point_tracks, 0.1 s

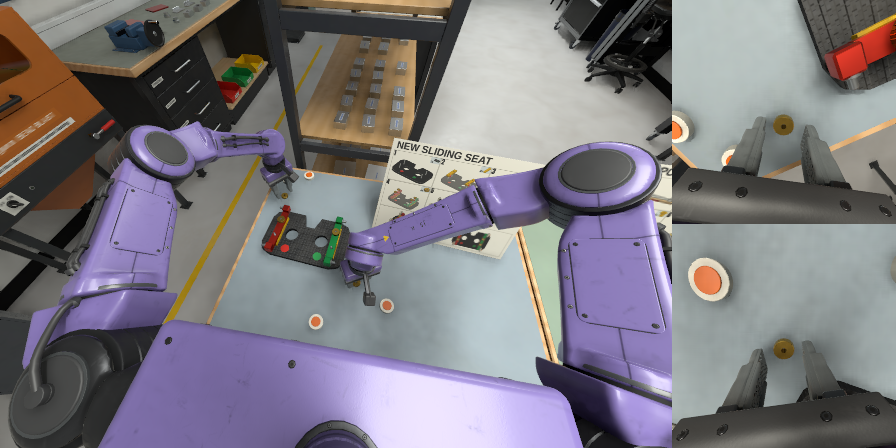R 61 163 653, 0 53 85, -95 26 -17, 42. L -195 -122 830, 0 53 85, -79 53 -33, 42. Base. Head 9 58. Camera 676, 0 -53 -85
0: (360.2, 263.3, 0.551)
1: (365.9, 275.6, 0.658)
2: (346.1, 282.1, 0.647)
10: (274.8, 165.9, 0.728)
11: (275.0, 194.1, 0.820)
12: (289.3, 186.1, 0.840)
base: (0.000, 0.000, 0.000)
head: (0.157, 1.014)

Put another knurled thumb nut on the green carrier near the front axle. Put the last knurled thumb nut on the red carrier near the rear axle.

0: (359.5, 266.2, 0.566)
1: (365.2, 277.7, 0.673)
2: (345.8, 284.1, 0.663)
10: (276.3, 169.9, 0.743)
11: (276.3, 197.1, 0.835)
12: (290.4, 189.2, 0.855)
